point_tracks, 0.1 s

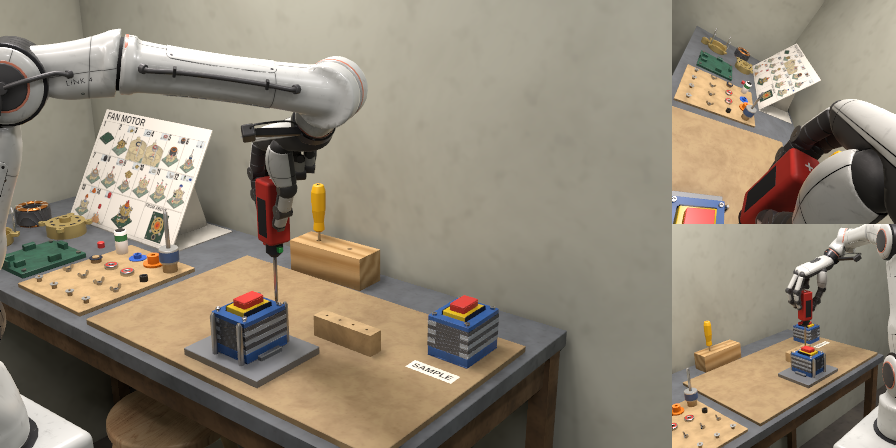R -100 -24 1359, -8 85 52, -40 -50 76, 38, tips 25 36 176, 34 93 178, 8 97 177, -14 61 80, -31 59 72. Base. Camera 1496, -2 -94 -33
0: (276.7, 141.8, 1.297)
1: (280.0, 217.1, 1.337)
2: (267.6, 199.7, 1.381)
3: (0.025, 0.036, 0.176)
4: (0.034, 0.093, 0.178)
5: (0.008, 0.097, 0.177)
6: (-0.014, 0.061, 0.080)
7: (-0.031, 0.059, 0.072)
base: (0.000, 0.000, 0.000)

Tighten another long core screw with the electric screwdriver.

0: (275.9, 137.0, 1.293)
1: (277.3, 210.2, 1.339)
2: (268.5, 197.5, 1.372)
3: (0.027, 0.084, 0.157)
4: (0.030, 0.066, 0.169)
5: (0.008, 0.079, 0.171)
6: (-0.014, 0.062, 0.079)
7: (-0.030, 0.059, 0.073)
